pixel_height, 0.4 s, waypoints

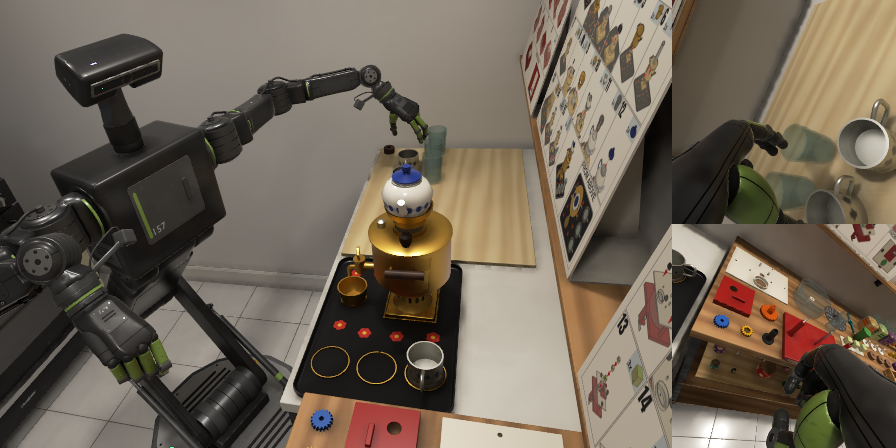R -354 569 489, 0 100 0, 83 0 -56, 8, tips 17 31 106, 18 64 108, 7 43 74, -10 41 66, -22 39 60. L 152 664 1436, 17 96 23, -79 -1 62, 86, tips 15 3 124, 24 -97 126, 6 -97 125, -10 -40 66, -21 -39 60. Base. Camera 827, -7 56 82, 99 12 0

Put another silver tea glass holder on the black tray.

R150369258500500500501t499500501i500500500m500500500r500500500l500500500 L407143110504513496499m500500500r500500500l500500500 B500500500
